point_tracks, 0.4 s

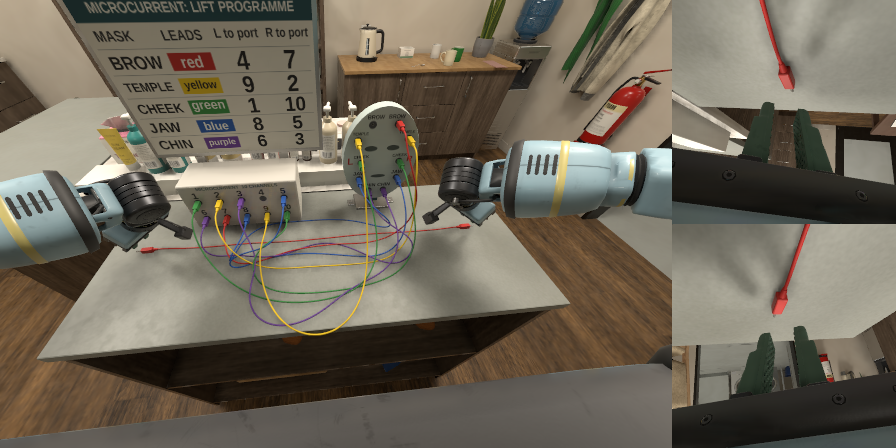R 352 -24 608, 54 28 79, -52 -63 58, 21. L -475 36 553, -61 39 68, -29 69 -66, 21. Base. Camera 486, 0 -68 -73
0: (463.8, 197.2, 0.513)
1: (475.2, 218.6, 0.597)
2: (461.9, 209.2, 0.620)
10: (138.3, 217.4, 0.471)
11: (129.2, 244.3, 0.539)
12: (143.8, 231.8, 0.566)
base: (0.000, 0.000, 0.000)

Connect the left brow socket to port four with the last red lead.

0: (462.1, 199.6, 0.524)
1: (475.2, 221.7, 0.604)
2: (459.9, 210.4, 0.633)
10: (142.1, 220.8, 0.480)
11: (131.5, 247.8, 0.547)
12: (148.6, 233.0, 0.579)
